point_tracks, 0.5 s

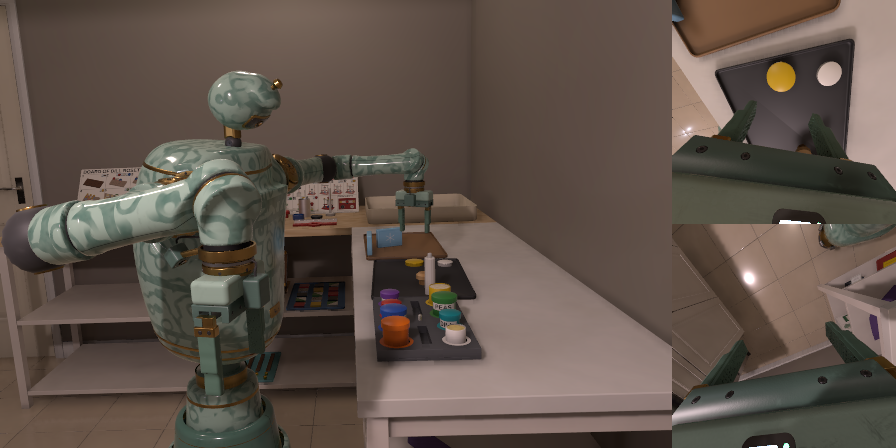R -124 174 706, 5 98 18, 27 -19 94, 110. L 251 14 1802, 4 98 18, 87 6 -49, 74. Base. Camera 490, -4 -98 -19
0: (228.3, 269.1, 0.685)
1: (211.5, 385.5, 0.645)
2: (257.1, 341.7, 0.768)
10: (413.2, 190.0, 1.780)
11: (427.5, 228.2, 1.779)
12: (400.1, 226.4, 1.825)
base: (0.000, 0.000, 0.000)

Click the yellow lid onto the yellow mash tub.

0: (228.5, 269.2, 0.685)
1: (211.6, 385.7, 0.645)
2: (257.2, 341.9, 0.767)
10: (412.5, 213.4, 1.820)
11: (426.6, 250.7, 1.821)
12: (399.3, 248.5, 1.863)
